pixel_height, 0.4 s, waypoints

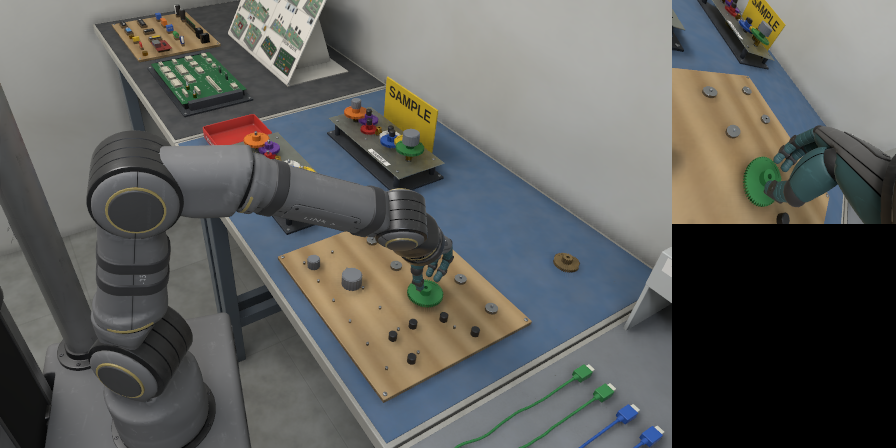R 152 627 624, 0 100 0, 71 0 70, 21, tips 12 22 104, 20 56 105, 5 56 105. Base. Camera 669, 1 64 77, 100 -1 0

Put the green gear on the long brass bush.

R424286024500500500492t500505500i500496500m500495500 B500500500
